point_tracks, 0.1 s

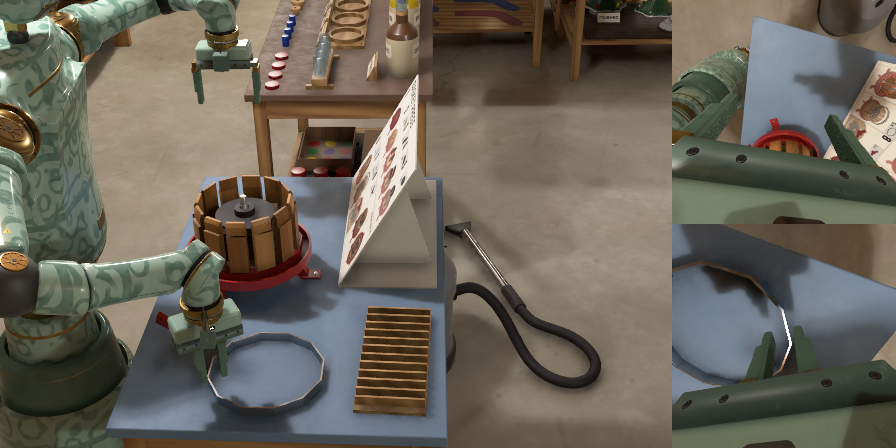R -207 247 1622, 5 85 53, -90 27 -33, 24. L -227 -270 2056, 4 84 54, 100 0 -9, 110. Base. Camera 1915, -4 -84 -53
0: (202.7, 313.1, 1.558)
1: (224.0, 366.1, 1.629)
2: (199.3, 374.4, 1.615)
10: (222.0, 42.9, 1.992)
11: (258.3, 95.9, 2.050)
12: (198.0, 96.4, 2.062)
base: (0.000, 0.000, 0.000)

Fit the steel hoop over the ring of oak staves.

0: (202.9, 324.3, 1.570)
1: (224.1, 376.4, 1.641)
2: (199.5, 384.7, 1.626)
10: (222.1, 42.9, 1.992)
11: (258.4, 95.8, 2.051)
12: (198.0, 96.4, 2.062)
